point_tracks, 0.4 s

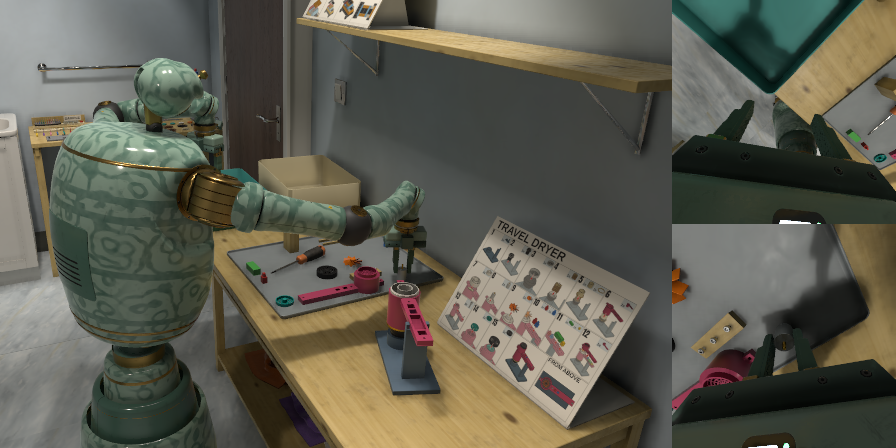R 185 123 1709, -4 93 38, 100 1 7, 26. L -402 -162 1907, -3 93 38, 84 23 -49, 80. Base. Camera 792, 3 -93 -38
0: (404.6, 227.5, 1.663)
1: (393.1, 267.1, 1.707)
2: (409.4, 267.2, 1.710)
10: (204.0, 133.2, 1.862)
11: (218.0, 174.0, 1.882)
12: (194.2, 168.1, 1.931)
base: (0.000, 0.000, 0.000)

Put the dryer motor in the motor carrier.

0: (406.0, 215.2, 1.611)
1: (395.5, 256.4, 1.654)
2: (409.5, 256.5, 1.657)
10: (203.9, 133.2, 1.861)
11: (217.9, 174.0, 1.882)
12: (194.2, 168.1, 1.931)
